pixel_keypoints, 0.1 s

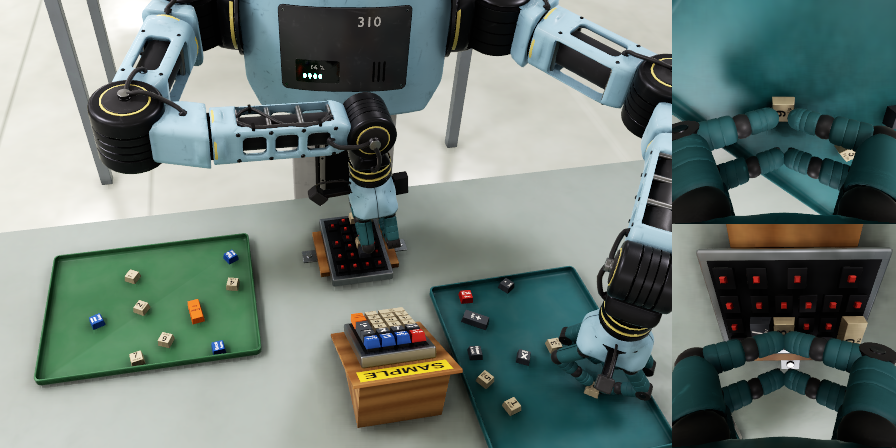R 60 24 1052, 8 70 71, -17 -69 70, 0, tips 19 -6 110, 19 7 110, -19 6 110, -19 -7 110. L 345 206 903, 3 67 74, -89 -33 33, 6, tips 19 10 109, 19 -12 109, -19 -7 106, -19 7 106. Base. Camera 781, 0 -72 -70

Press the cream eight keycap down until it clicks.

R534444507t500508492i500487489m500485488r500515488 L782647495749719494765728496t500496498i500508495m500503498r500497498 B500500500
